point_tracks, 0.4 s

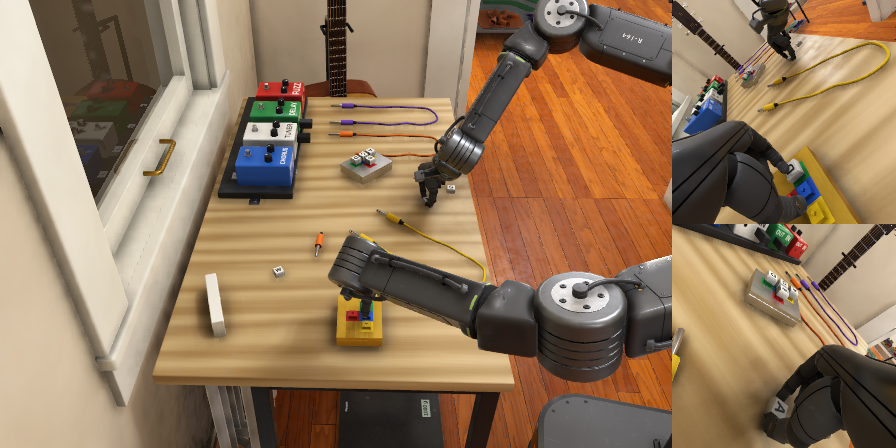R 197 -55 1317, 1 78 63, -27 -60 75, 9, tips 12 23 104, 13 54 105, 5 36 62, -9 34 56, -18 33 50. L 49 132 1022, 1 77 64, -3 64 -77, 15, tips 12 -20 105, 12 -60 106, 5 -37 62, -9 -34 55, -18 -33 50. Base. Camera 801, -1 -78 -63
0: (430.6, 150.3, 1.241)
1: (428.4, 201.4, 1.306)
2: (423.3, 193.8, 1.327)
3: (0.012, 0.023, 0.104)
4: (0.013, 0.054, 0.105)
5: (0.005, 0.036, 0.062)
6: (-0.009, 0.034, 0.056)
7: (-0.018, 0.033, 0.050)
10: (365.7, 248.7, 0.945)
11: (364.5, 309.7, 1.008)
12: (364.4, 294.1, 1.035)
13: (0.012, -0.020, 0.105)
14: (0.012, -0.060, 0.106)
15: (0.005, -0.037, 0.062)
16: (-0.009, -0.034, 0.055)
17: (-0.018, -0.033, 0.050)
base: (0.000, 0.000, 0.000)

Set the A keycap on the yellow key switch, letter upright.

0: (430.6, 150.6, 1.241)
1: (428.0, 201.1, 1.308)
2: (423.7, 194.7, 1.326)
3: (0.013, 0.028, 0.104)
4: (0.014, 0.049, 0.105)
5: (0.005, 0.036, 0.061)
6: (-0.009, 0.034, 0.055)
10: (390.4, 215.3, 0.900)
11: (386.8, 281.8, 0.961)
12: (387.6, 266.2, 0.989)
13: (0.013, -0.020, 0.105)
17: (-0.017, -0.033, 0.049)
